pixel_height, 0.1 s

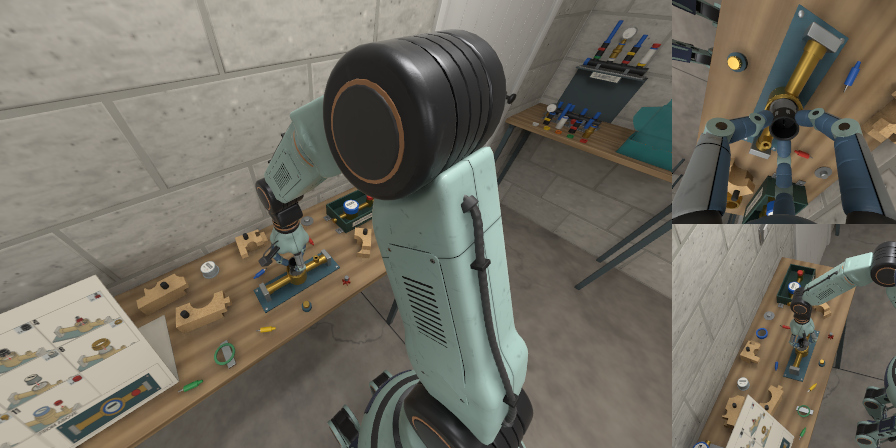R -116 560 385, -1 100 0, -53 -1 85, 30, tips 0 -22 146, 20 12 146, -21 12 146. Base. Camera 655, 0 73 69, 100 0 0

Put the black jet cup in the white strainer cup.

R294262091500500500485t500508497i490494496m510494496 B500500500
